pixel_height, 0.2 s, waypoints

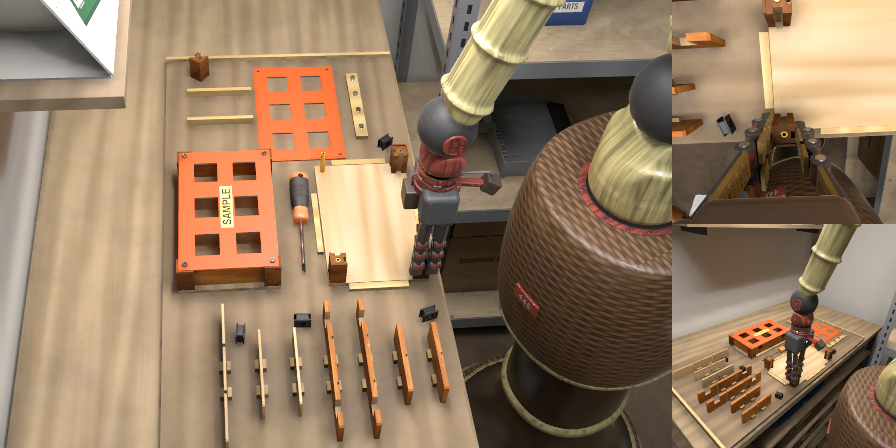R 199 1144 935, 0 100 0, -10 0 99, 25. Base. Camera 1208, 4 75 66, 100 -5 0

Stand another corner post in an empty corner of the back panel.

R422255063500500500517 B500500500
